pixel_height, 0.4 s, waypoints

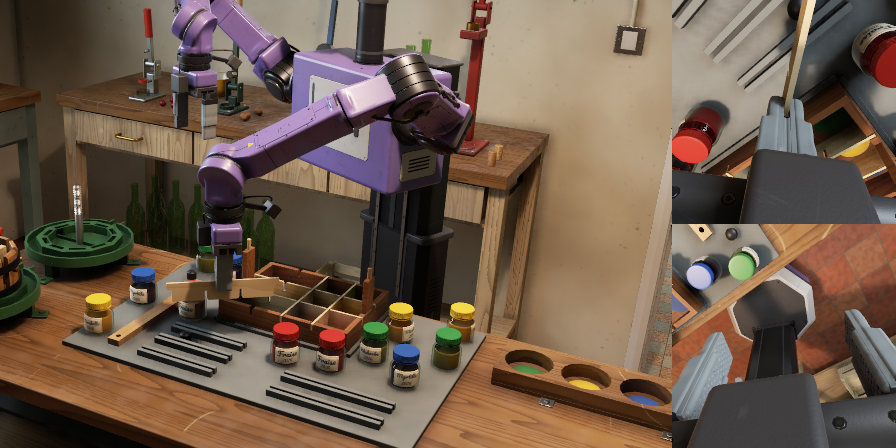R -266 484 1751, 0 100 0, -66 0 75, 94. L -162 668 1398, 0 100 0, -25 0 97, 3. Base. Camera 789, 2 36 93, 100 -6 0

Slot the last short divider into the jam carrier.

R194126305 L257266122500439499497 B500500500
